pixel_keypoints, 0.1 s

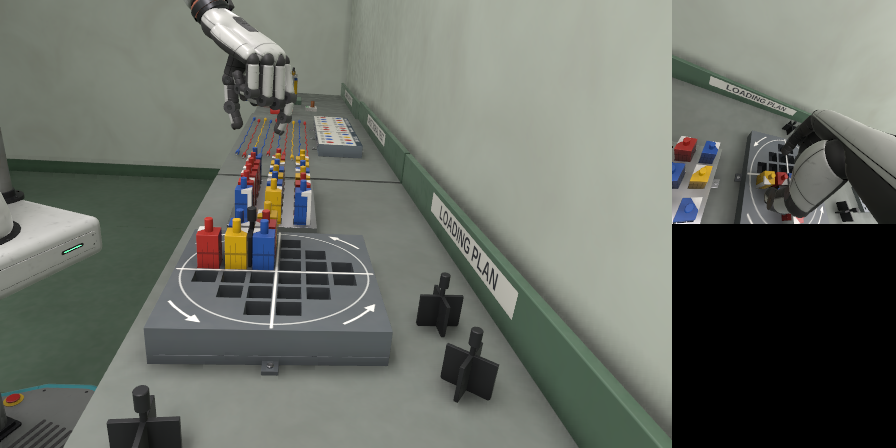R -143 -190 875, -5 93 37, 94 17 -31, 44, tips 22 20 177, 22 108 178, 9 62 105, -14 57 94, -30 55 85. Camera 443, 7 -92 -37

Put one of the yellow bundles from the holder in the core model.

R426254545416350540439354546t500510500i500492500m500500500r500500500l500500500
